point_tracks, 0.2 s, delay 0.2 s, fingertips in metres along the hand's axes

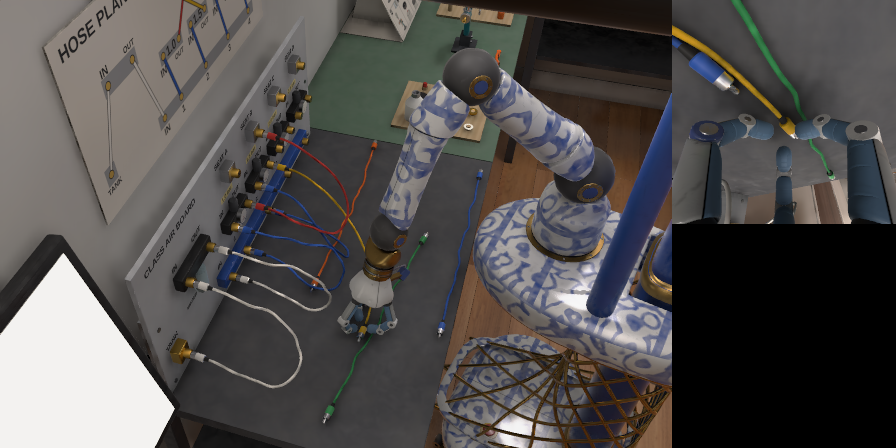R 51 217 1464, -20 81 55, 18 58 -79, 27, tips 0 -21 132, 19 11 132, -19 11 133. Base. Camera 2029, -1 -69 -72
0: (372.4, 282.7, 1.398)
1: (357.0, 318.6, 1.483)
2: (361.6, 334.2, 1.446)
3 thumb: (0.000, -0.021, 0.132)
4 index: (0.019, 0.011, 0.132)
5 middle: (-0.019, 0.011, 0.133)
base: (0.000, 0.000, 0.000)

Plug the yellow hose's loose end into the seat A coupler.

0: (370.1, 284.3, 1.404)
1: (355.0, 319.8, 1.489)
2: (359.3, 335.6, 1.451)
3 thumb: (0.000, -0.020, 0.132)
4 index: (0.018, 0.012, 0.133)
5 middle: (-0.018, 0.011, 0.133)
